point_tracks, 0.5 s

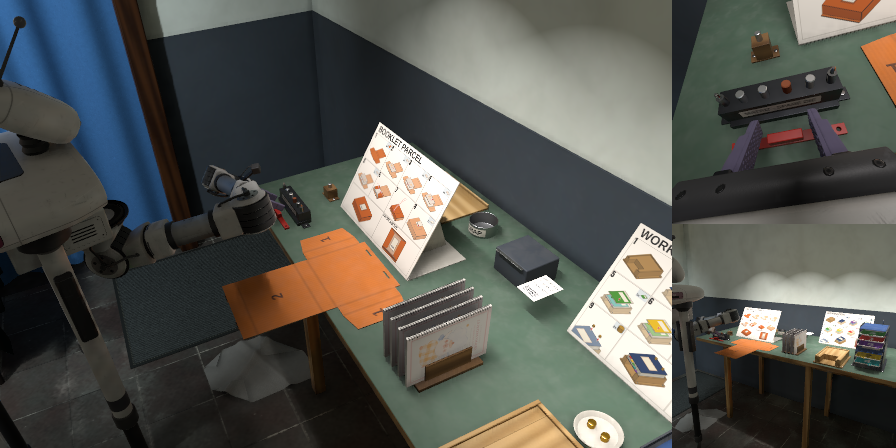R -189 -70 1779, 74 29 60, 43 49 -76, 57. Base. Camera 1808, -6 -82 -57
0: (243.5, 188.8, 1.706)
1: (271.3, 195.5, 1.808)
2: (279.7, 206.8, 1.750)
base: (0.000, 0.000, 0.000)

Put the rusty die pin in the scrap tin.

0: (258.6, 180.9, 1.701)
1: (287.7, 190.7, 1.789)
2: (292.3, 196.5, 1.758)
